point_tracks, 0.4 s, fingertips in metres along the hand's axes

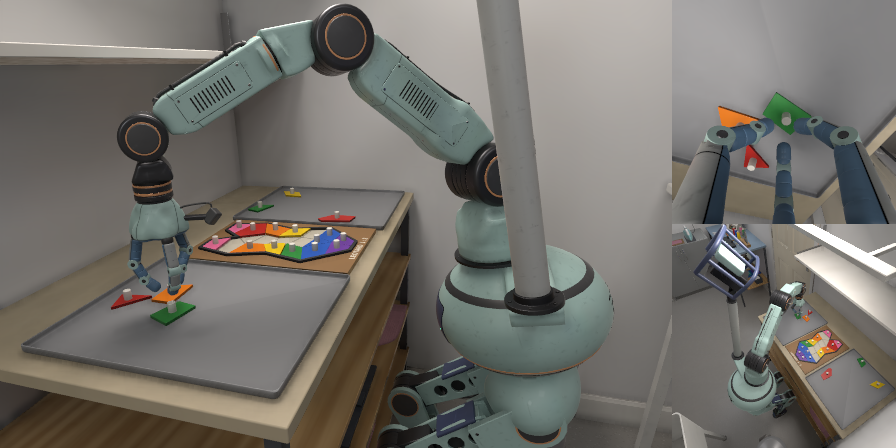R -290 101 786, 3 95 32, -41 31 -86, 27, tips 0 -22 147, 19 11 147, -19 11 147. Base. Camera 404, -4 -94 -33
0: (156.6, 215.4, 0.747)
1: (177.2, 275.8, 0.806)
2: (157.4, 287.2, 0.765)
3 thumb: (0.000, -0.022, 0.147)
4 index: (0.019, 0.011, 0.147)
5 middle: (-0.019, 0.011, 0.147)
base: (0.000, 0.000, 0.000)

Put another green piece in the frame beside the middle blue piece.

0: (158.6, 233.0, 0.754)
1: (177.6, 292.4, 0.810)
2: (160.7, 302.9, 0.775)
3 thumb: (0.000, -0.017, 0.147)
4 index: (0.015, 0.009, 0.147)
5 middle: (-0.014, 0.008, 0.147)
